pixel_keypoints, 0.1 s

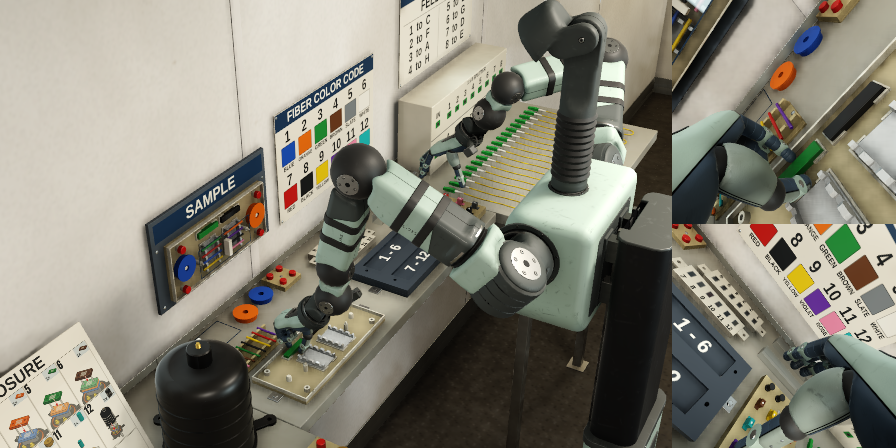R 240 -103 2118, 2 86 51, -85 -26 46, 81, tips 13 -10 103, 18 89 104, 3 90 105, -11 90 102. L -83 242 1865, -1 83 56, 85 30 -42, 9, tips 13 -23 104, 15 -53 105, 6 -38 52, -9 -37 46. Base. Camera 1194, -2 -85 -52

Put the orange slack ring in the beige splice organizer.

R606359500 L457609500465684499451675501t500502501i499497501m500500503r500501504 B500500500
